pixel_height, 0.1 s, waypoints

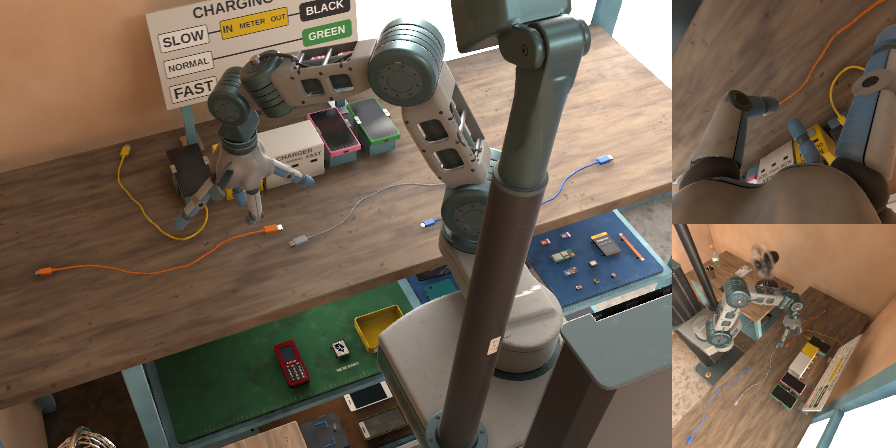R -160 1029 982, -2 100 3, -43 -4 90, 26, tips 0 -23 158, 124 0 139, 0 22 157, -124 0 138. Base. Camera 1123, 0 74 68, 100 0 0

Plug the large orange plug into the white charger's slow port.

R252213081496521497500t500500500i499500500m500499500r500500500
